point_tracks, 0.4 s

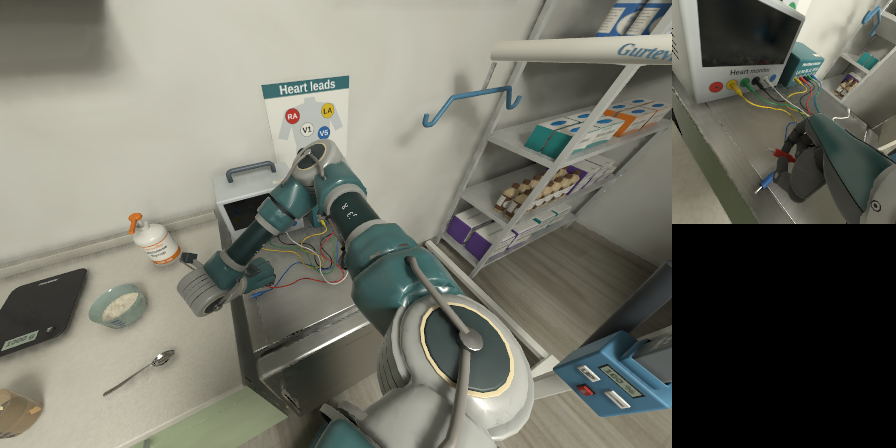R -221 163 645, -12 55 83, 62 -61 50, 0, tips 19 35 106, 19 54 108, 7 45 63, -10 42 56, -22 41 51. Base. Head -53 44. Camera 1472, 0 -71 -70
0: (250.2, 262.6, 0.546)
1: (255.6, 282.1, 0.640)
2: (261.0, 276.9, 0.650)
3: (0.019, 0.035, 0.106)
4: (0.019, 0.054, 0.108)
5: (0.007, 0.045, 0.063)
6: (-0.010, 0.042, 0.056)
7: (-0.022, 0.041, 0.051)
base: (0.000, 0.000, 0.000)
head: (-0.924, 0.772)

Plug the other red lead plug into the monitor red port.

0: (237.7, 252.0, 0.570)
1: (251.5, 268.7, 0.672)
2: (257.4, 264.6, 0.677)
3: (0.020, 0.054, 0.094)
4: (0.023, 0.035, 0.094)
6: (-0.011, 0.042, 0.056)
7: (-0.021, 0.041, 0.051)
